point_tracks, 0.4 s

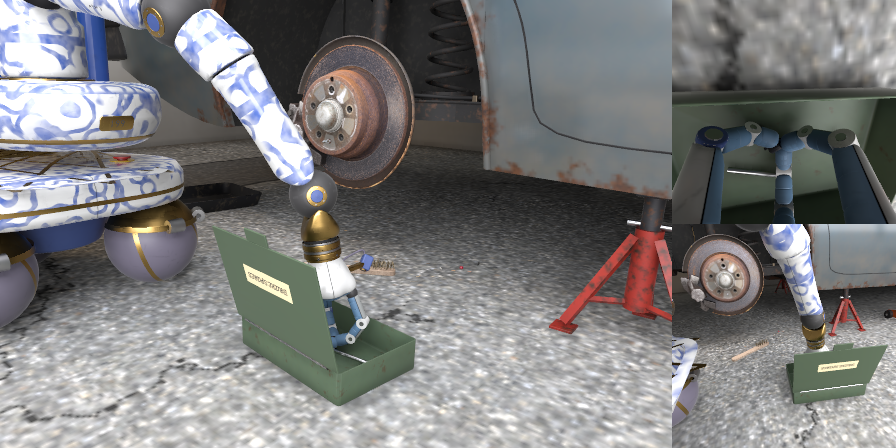R 2 197 868, 15 97 19, 20 16 -97, 3, tips 0 -15 131, 5 2 131, -7 4 132. Camera 423, 2 -97 -26
0: (325.1, 274.2, 0.845)
1: (334.8, 341.9, 0.879)
2: (337.7, 347.3, 0.856)
3: (0.000, -0.015, 0.131)
4: (0.005, 0.002, 0.131)
5: (-0.007, 0.004, 0.132)

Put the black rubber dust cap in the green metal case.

0: (319.4, 249.6, 0.832)
1: (330.5, 319.0, 0.867)
2: (333.9, 324.8, 0.839)
3: (0.000, -0.018, 0.131)
4: (0.008, 0.004, 0.131)
5: (-0.010, 0.006, 0.132)
